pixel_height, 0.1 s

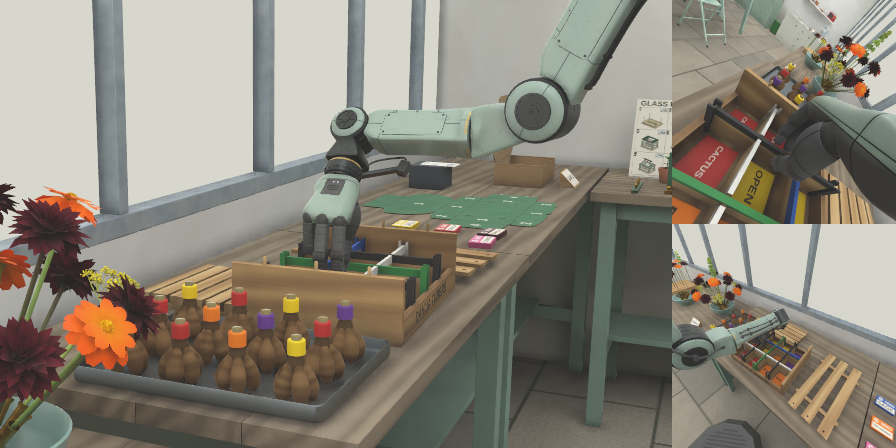R 5 385 1502, -3 100 -5, -34 -6 -94, 18, tips 20 37 149, 31 74 150, 9 75 150, -13 50 71. Base. Camera 467, 0 20 98, 100 -1 0

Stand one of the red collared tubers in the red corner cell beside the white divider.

R335254113500500500520t500489500i500511500m500511499r500498507 B500500500
